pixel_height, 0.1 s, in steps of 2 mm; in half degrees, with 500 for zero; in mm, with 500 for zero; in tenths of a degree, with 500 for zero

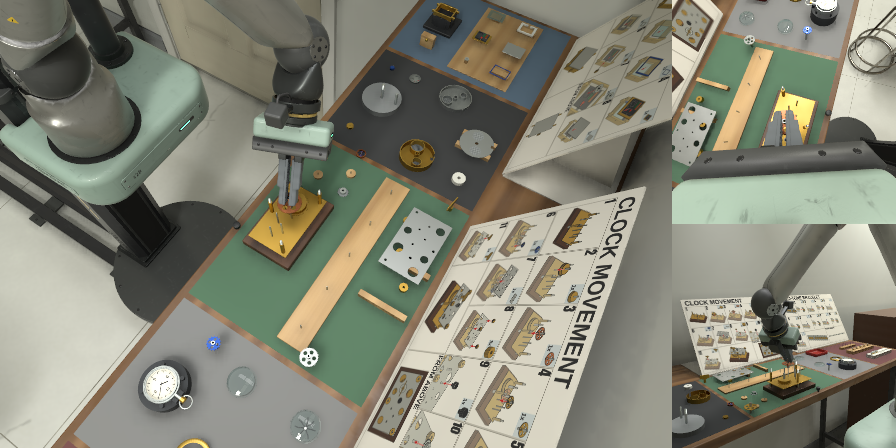R -67 632 371, -11 79 -60, -98 0 18, 5. Base. Camera 1586, 1 89 46, 100 -1 0

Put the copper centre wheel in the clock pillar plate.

R288197475500500500495 B500500500
